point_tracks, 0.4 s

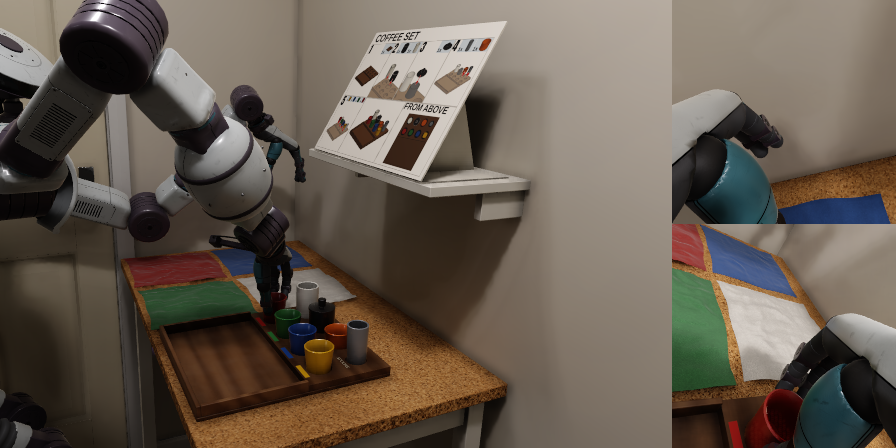R -142 170 1280, -1 93 37, 21 -36 91, 48, tips 22 22 153, 30 91 155, 6 90 155. L -158 -134 1680, -4 97 26, -71 16 -69, 119, tips 21 13 152, 30 -130 154, 6 -130 154. Base. Camera 570, 4 -97 -26
0: (270.6, 249.8, 1.235)
1: (267.5, 305.3, 1.249)
2: (276.9, 290.7, 1.311)
3: (0.022, 0.022, 0.153)
4: (0.030, 0.091, 0.155)
5: (0.006, 0.090, 0.155)
10: (282.4, 137.5, 1.650)
11: (263.4, 180.4, 1.632)
12: (299.4, 175.6, 1.728)
13: (0.021, 0.013, 0.152)
14: (0.030, -0.130, 0.154)
15: (0.006, -0.130, 0.154)
base: (0.000, 0.000, 0.000)

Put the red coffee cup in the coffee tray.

0: (270.6, 253.0, 1.237)
1: (268.7, 306.7, 1.258)
2: (275.9, 295.2, 1.306)
3: (0.023, 0.037, 0.151)
4: (0.030, 0.082, 0.153)
5: (0.006, 0.085, 0.153)
10: (282.3, 137.5, 1.650)
11: (263.4, 180.3, 1.632)
12: (299.3, 175.6, 1.728)
